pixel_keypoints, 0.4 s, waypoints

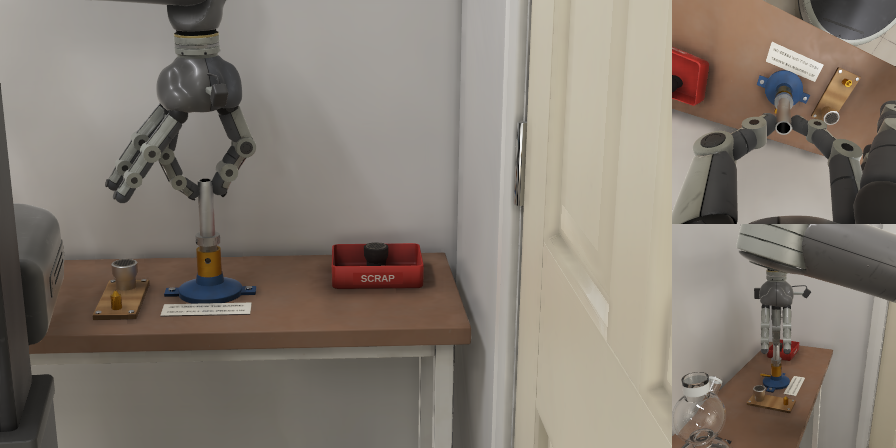R -180 -57 1519, 2 95 31, -94 12 -32, 14, tips 0 -20 175, 30 117 164, 0 17 177, -30 118 163. Camera 570, -1 -95 -31

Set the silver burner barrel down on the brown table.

R365307499373432502365438497t500518492i500488508m500470485r500487509
